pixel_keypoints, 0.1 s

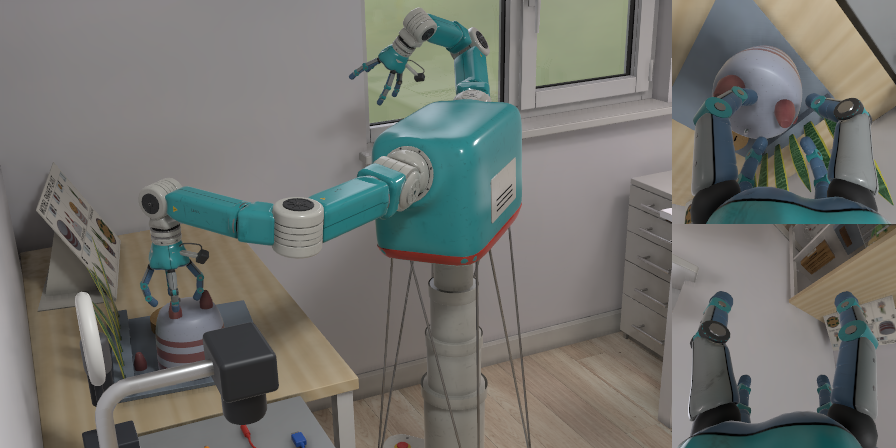R 105 -384 2372, -54 64 55, -82 -25 -52, 126, tips 0 -73 123, 72 0 123, 0 72 123, -72 0 123. L -329 150 1744, 4 94 35, 27 33 -91, 63, tips 0 39 123, 45 0 123, 0 -38 123, -37 0 123. Base. Camera 920, -5 -93 -35

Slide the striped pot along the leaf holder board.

R562243500t500500500i500500500m500500500r500500500 L337513505347614492339577517t500526500i524500500m500472500r472500500 B500500500
